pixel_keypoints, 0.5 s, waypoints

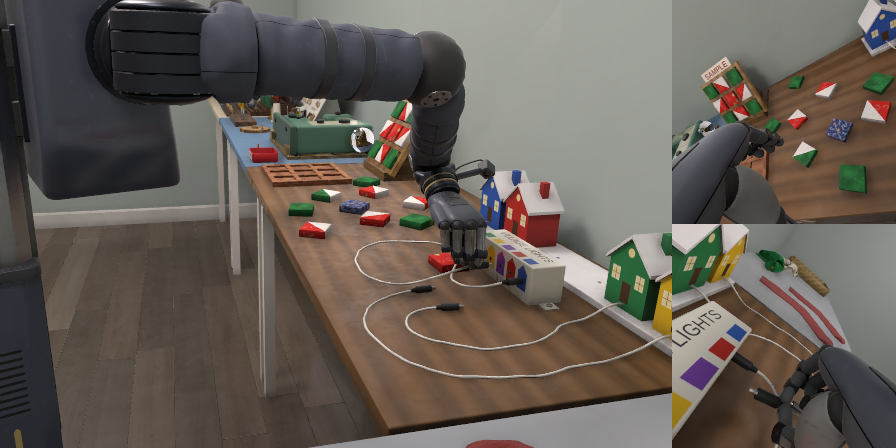R 218 78 993, 6 100 4, 25 3 -97, 0, tips 16 37 106, 19 51 108, 7 45 63, -10 42 57, -22 42 51. L -134 -273 1370, -2 95 30, -83 15 -53, 96, tips 15 12 123, 21 -106 124, 4 -106 125, -13 -107 122, -28 -104 102. Camera 412, 2 -95 -30

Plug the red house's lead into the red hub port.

R636475505637583505643585505t504521486i505481485m500500500r499501499l500500499 L439235500417319500462316500
